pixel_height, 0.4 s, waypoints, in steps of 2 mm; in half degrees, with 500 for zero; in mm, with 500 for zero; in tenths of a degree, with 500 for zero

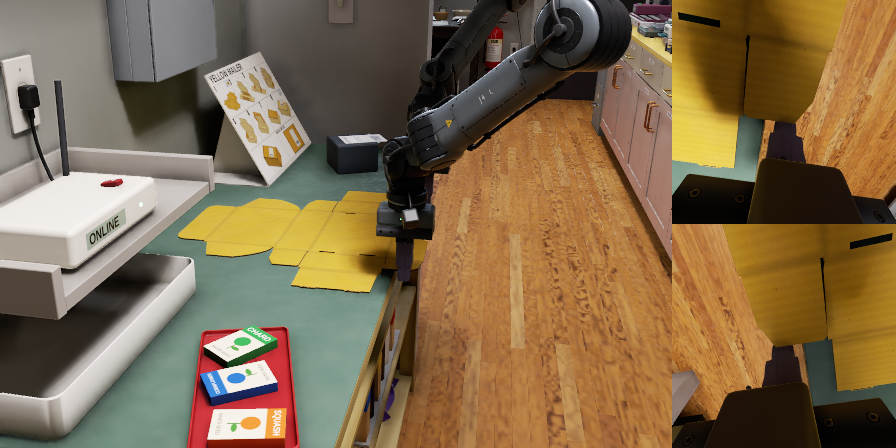R 203 536 1541, 0 100 1, -98 0 21, 0. L 121 536 1159, 0 100 -1, 98 0 -21, 0. Base. Camera 1350, 0 36 93, 100 0 0

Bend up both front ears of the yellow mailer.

R425187426498500500501 L406246426502500501500
